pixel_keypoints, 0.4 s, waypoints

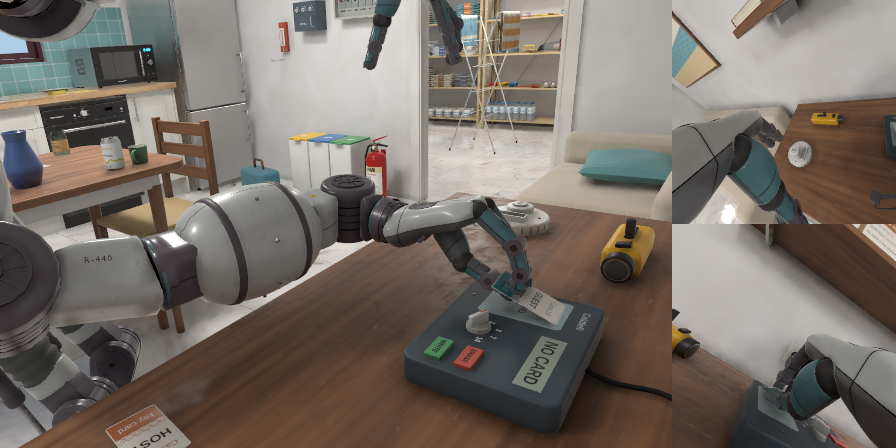R 222 73 642, 61 76 -21, 49 -57 -66, 0, tips 21 47 153, 34 66 155, 9 67 154. L 128 -281 849, 6 94 34, -99 10 -9, 119, tips 22 14 152, 30 -130 154, 6 -130 154. Camera 1147, -6 -94 -34

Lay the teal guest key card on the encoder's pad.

R611480502667593502679581502t500504499i499498499m500499499 L574138500
